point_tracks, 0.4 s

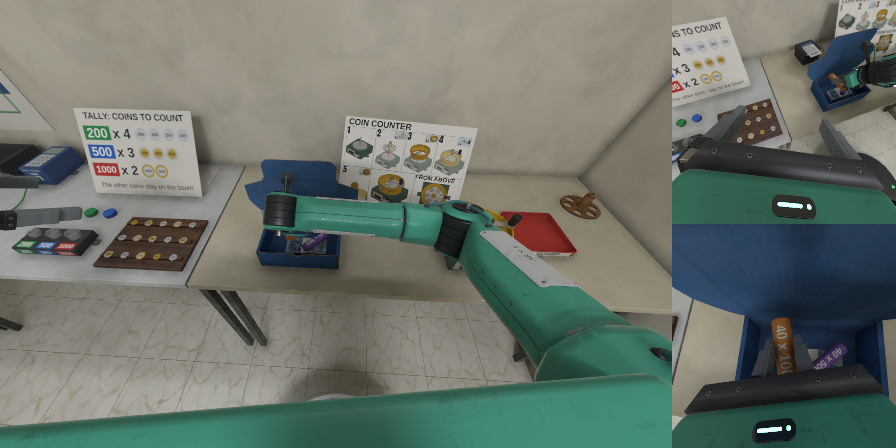R -137 -10 728, -11 7 99, 99 -12 11, 26. L -480 -44 414, 31 -13 94, 86 46 -22, 110. Base. Head -4 48. Camera 1442, 0 -67 -75
0: (284.6, 215.5, 0.609)
1: (280.5, 220.5, 0.725)
2: (296.4, 218.7, 0.731)
10: (-90.8, 199.3, 0.301)
11: (72.1, 214.0, 0.400)
12: (25.0, 180.1, 0.428)
base: (0.000, 0.000, 0.000)
head: (-0.069, 0.837)

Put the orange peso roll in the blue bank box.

0: (285.7, 219.0, 0.618)
1: (286.0, 222.9, 0.736)
2: (292.7, 222.1, 0.738)
10: (-91.1, 199.4, 0.301)
11: (72.0, 214.2, 0.399)
12: (24.8, 180.1, 0.428)
